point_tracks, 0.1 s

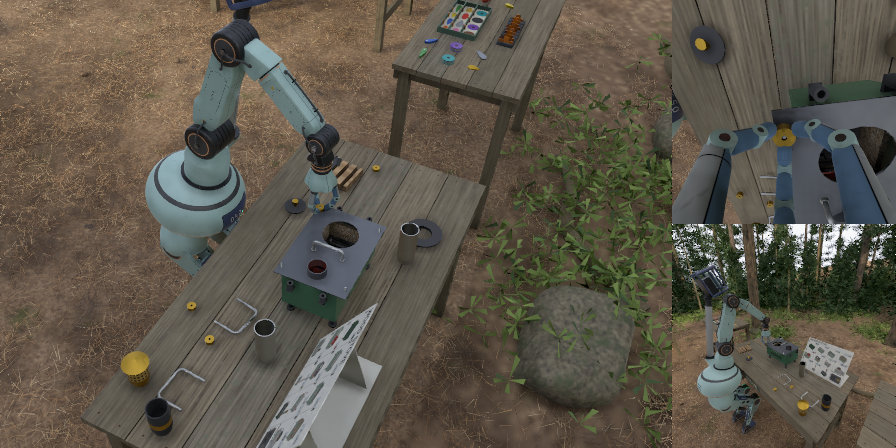R -48 -55 1985, -4 70 71, 47 64 -60, 22, tips 0 -18 146, 17 9 146, -16 10 146. Base. Camera 1575, 5 -70 -71
0: (320.2, 175.2, 1.900)
1: (316.0, 200.7, 1.998)
2: (322.3, 209.3, 1.973)
3: (0.000, -0.018, 0.146)
4: (0.017, 0.009, 0.146)
5: (-0.016, 0.010, 0.146)
base: (0.000, 0.000, 0.000)

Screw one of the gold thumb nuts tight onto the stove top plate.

0: (320.3, 175.0, 1.899)
1: (319.2, 201.7, 1.994)
2: (319.0, 207.8, 1.975)
3: (0.000, -0.011, 0.143)
4: (0.004, 0.004, 0.141)
5: (-0.005, 0.001, 0.140)
